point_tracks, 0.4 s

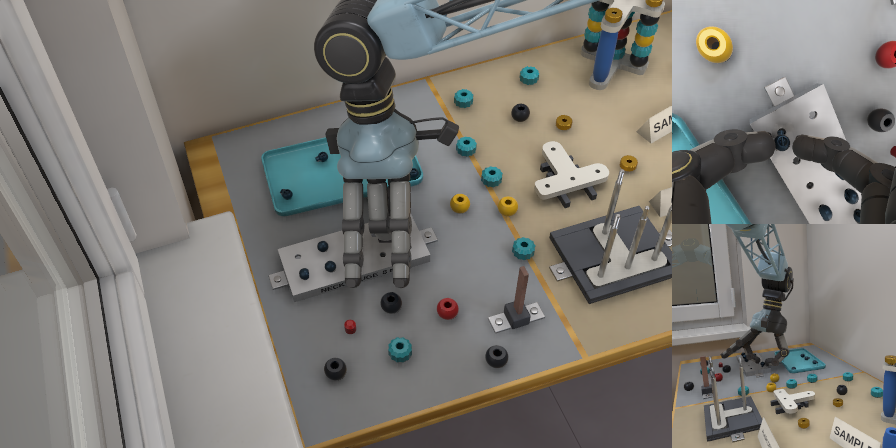R 80 -2 1156, 20 77 60, -23 63 -74, 15, tips 0 -20 158, 30 120 161, 0 18 160, -30 123 158. Base. Camera 1715, -8 -62 -78
0: (378.6, 148.4, 1.084)
1: (396.1, 213.6, 1.168)
2: (391.6, 229.7, 1.143)
3: (0.000, -0.020, 0.158)
4: (0.030, 0.120, 0.161)
5: (0.000, 0.018, 0.160)
6: (-0.030, 0.123, 0.158)
base: (0.000, 0.000, 0.000)

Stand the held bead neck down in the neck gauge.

0: (349.8, 155.4, 1.094)
1: (394.1, 213.1, 1.168)
2: (391.0, 229.8, 1.143)
3: (0.000, -0.021, 0.158)
4: (0.030, 0.125, 0.157)
6: (-0.030, 0.125, 0.157)
